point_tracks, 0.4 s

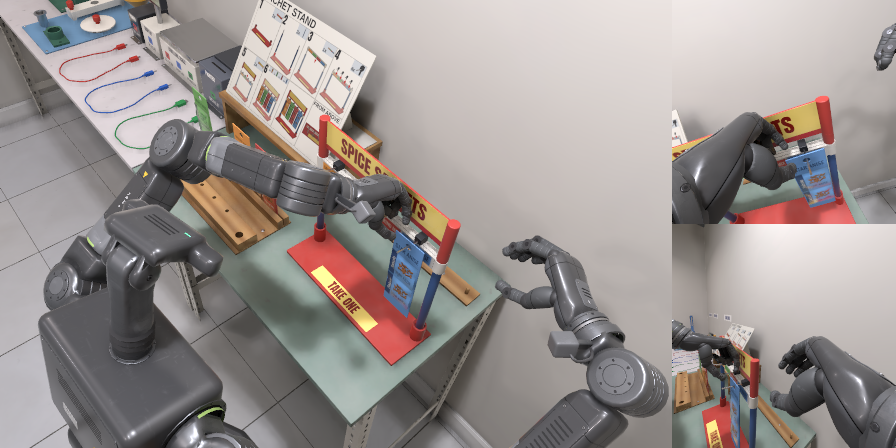R 259 68 768, -53 -8 85, 31 -95 11, 36, tips 15 21 124, 21 72 125, 4 72 125, -12 73 122, -27 75 109. L 110 4 904, 41 64 65, -67 70 -27, 13, tips 15 -27 124, 15 -66 125, 6 -44 74, -10 -40 66, -21 -39 60. Base. Camera 1003, 5 -66 -75
0: (582.3, 282.1, 0.667)
1: (502.5, 286.0, 0.765)
2: (512.5, 250.7, 0.771)
3: (0.015, 0.021, 0.124)
4: (0.021, 0.072, 0.125)
5: (0.004, 0.072, 0.125)
6: (-0.012, 0.073, 0.122)
7: (-0.027, 0.075, 0.109)
10: (372.9, 177.9, 0.826)
11: (391.3, 231.7, 0.900)
12: (403.0, 218.8, 0.908)
13: (0.015, -0.027, 0.124)
14: (0.015, -0.066, 0.125)
15: (0.006, -0.044, 0.074)
16: (-0.010, -0.040, 0.066)
17: (-0.021, -0.039, 0.060)
base: (0.000, 0.000, 0.000)

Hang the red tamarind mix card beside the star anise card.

0: (581.8, 281.7, 0.667)
1: (502.1, 285.8, 0.765)
2: (512.1, 250.3, 0.771)
6: (-0.012, 0.072, 0.122)
7: (-0.027, 0.074, 0.109)
10: (331.6, 136.8, 0.842)
11: (344.7, 194.0, 0.921)
12: (357.3, 182.5, 0.931)
15: (0.006, -0.043, 0.074)
17: (-0.021, -0.039, 0.059)
